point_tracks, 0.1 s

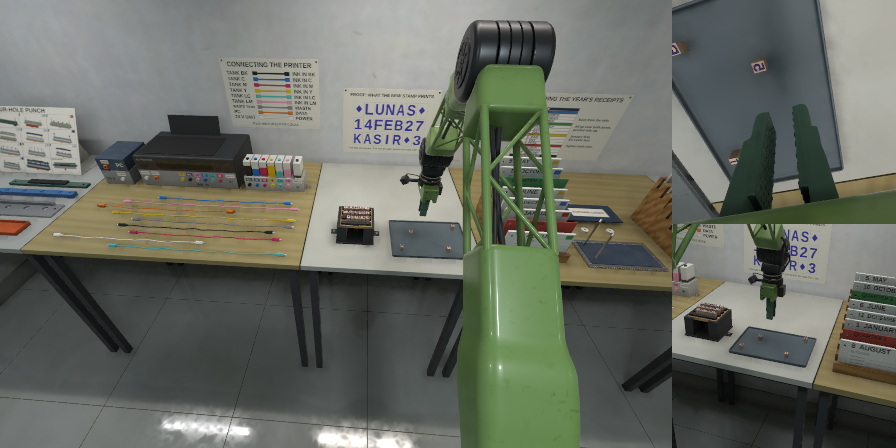R 307 -36 1139, 0 77 64, 7 -64 76, 17. Base. Camera 794, 0 -77 -64
0: (427.3, 184.6, 1.062)
1: (421.6, 216.2, 1.125)
2: (420.2, 209.8, 1.153)
base: (0.000, 0.000, 0.000)

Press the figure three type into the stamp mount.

0: (441.0, 187.9, 1.077)
1: (434.7, 218.9, 1.140)
2: (433.0, 212.5, 1.168)
